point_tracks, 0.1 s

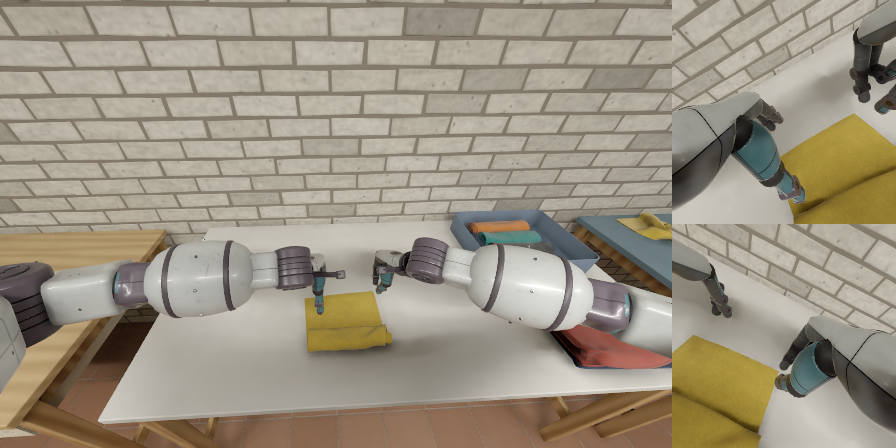R 131 187 744, -17 80 58, -11 -60 79, 2, tips 21 42 153, 24 74 155, 9 54 93. L -48 196 736, 12 79 60, 3 60 -80, 118, tips 22 13 152, 30 -129 154, 5 -123 154. Base. Head 0 38. Camera 1504, 0 -79 -62
0: (389.0, 255.5, 0.675)
1: (378.1, 286.1, 0.736)
2: (376.4, 280.5, 0.753)
3: (0.021, 0.042, 0.153)
4: (0.024, 0.074, 0.155)
5: (0.009, 0.054, 0.093)
10: (312.5, 259.8, 0.663)
11: (318.8, 307.0, 0.680)
12: (319.7, 269.9, 0.791)
13: (0.022, 0.013, 0.152)
14: (0.030, -0.129, 0.154)
15: (0.005, -0.123, 0.154)
base: (0.000, 0.000, 0.000)
head: (-0.001, 0.663)

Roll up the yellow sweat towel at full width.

0: (389.0, 255.5, 0.675)
1: (378.1, 286.2, 0.735)
2: (376.3, 280.5, 0.753)
10: (312.5, 259.8, 0.663)
11: (318.8, 307.1, 0.680)
12: (319.7, 269.8, 0.791)
14: (0.030, -0.130, 0.154)
15: (0.005, -0.130, 0.155)
